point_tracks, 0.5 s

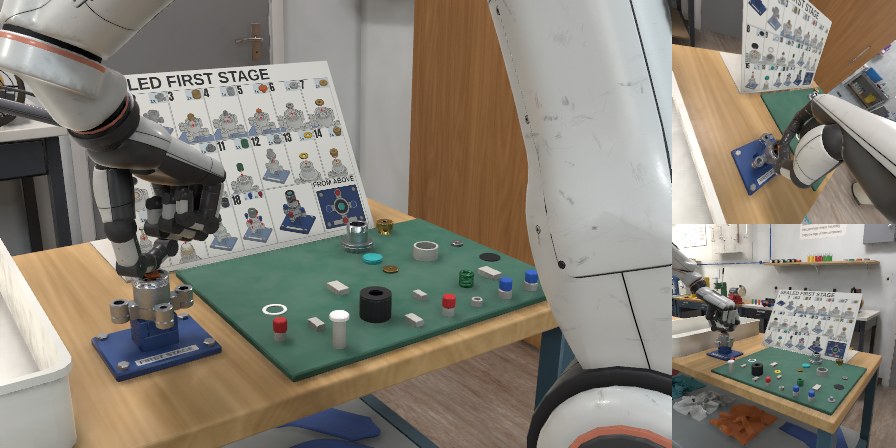R -201 53 807, -1 94 33, 39 -30 87, 0, tips 24 58 155, 27 75 157, 9 64 89, -14 61 80, -31 59 72. Base. Camera 406, 0 -95 -32
0: (144.4, 165.7, 0.768)
1: (147.5, 274.6, 0.799)
2: (158.5, 268.1, 0.816)
3: (0.024, 0.058, 0.155)
4: (0.027, 0.075, 0.157)
5: (0.009, 0.064, 0.089)
6: (-0.014, 0.061, 0.080)
7: (-0.031, 0.059, 0.072)
base: (0.000, 0.000, 0.000)

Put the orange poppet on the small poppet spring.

0: (145.3, 172.6, 0.770)
1: (148.3, 281.0, 0.801)
2: (159.2, 274.3, 0.818)
3: (0.025, 0.066, 0.150)
4: (0.028, 0.066, 0.152)
6: (-0.015, 0.060, 0.080)
7: (-0.030, 0.059, 0.072)
